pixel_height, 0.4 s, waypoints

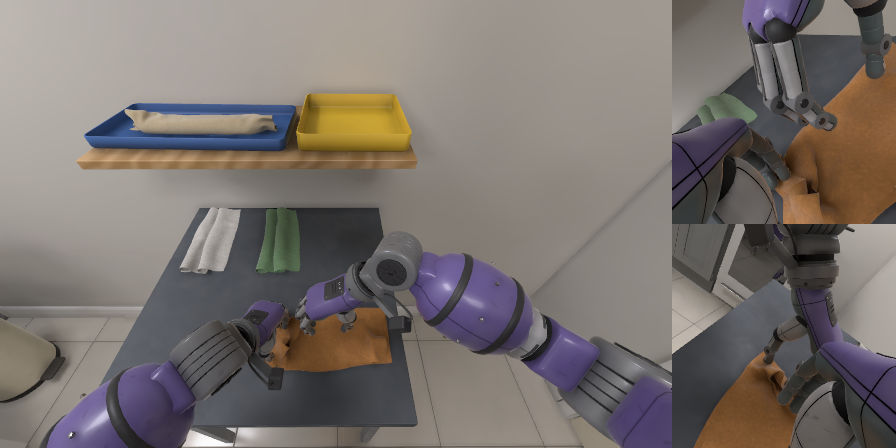R -16 498 217, 0 100 0, -100 0 0, 48, tips 15 15 124, 21 78 125, 4 78 125, -13 79 121. L -123 544 212, 0 100 0, -20 0 -98, 48, tips 14 -15 124, 21 -79 125, 4 -79 125, -13 -79 122. Base. Head 0 45. Camera 561, 0 70 71, 100 0 0

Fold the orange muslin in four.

R327326062500500500501t500500500i500500500m500500500r500500500 L275338014501499500502t501502500i500498500m500498501r500498500
